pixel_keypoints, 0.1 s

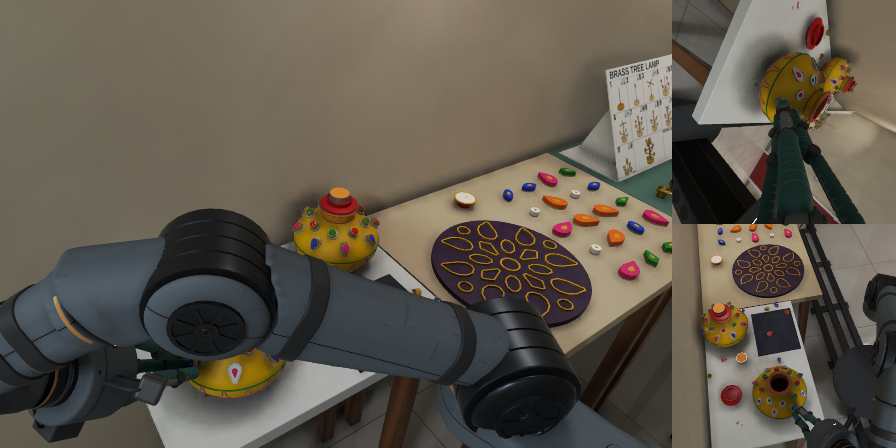R -201 186 671, 38 21 90, -50 -78 38, 14. Base. Camera 1426, 7 -80 -59

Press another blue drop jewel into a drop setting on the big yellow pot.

R281712505351715508346696500 B500500500
